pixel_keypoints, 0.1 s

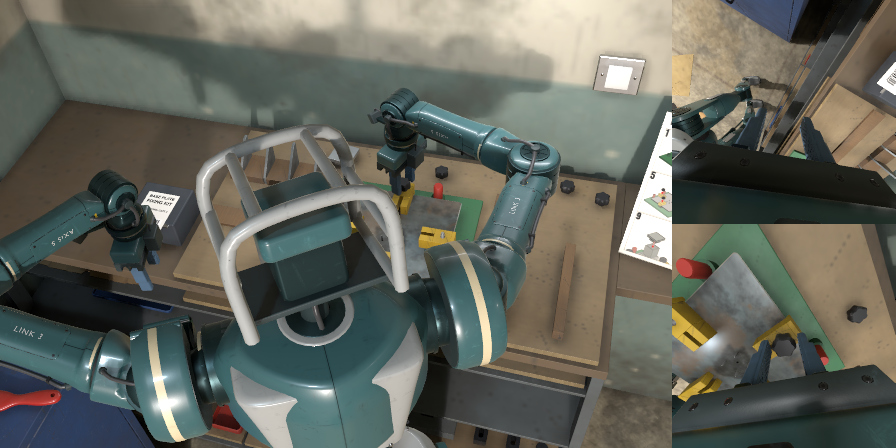R 143 -89 1613, 9 65 76, 64 -62 45, 38. L -337 86 1367, 9 65 75, 5 -76 65, 48. Base. Camera 1280, -9 -65 -76

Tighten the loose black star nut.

R564376500564452497568423503 L294505500 B500500500
